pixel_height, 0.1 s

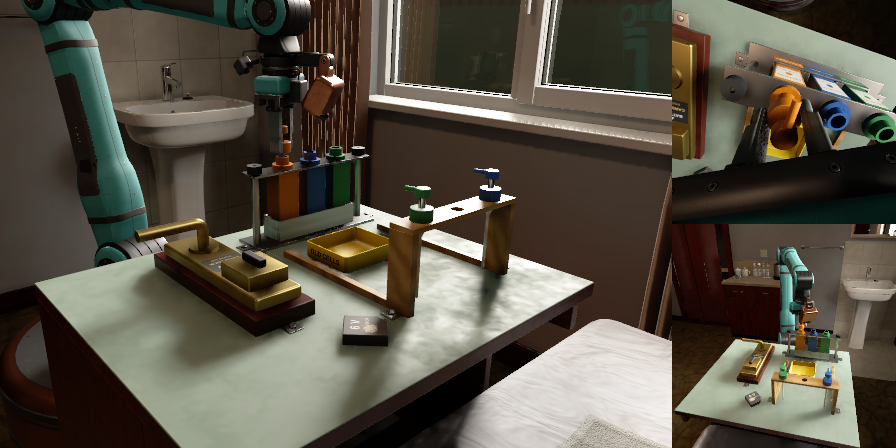R -95 207 1031, 0 100 0, 33 0 94, 32. Camera 386, 0 33 95, 100 -1 0

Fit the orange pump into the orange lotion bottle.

R280144178500500500468
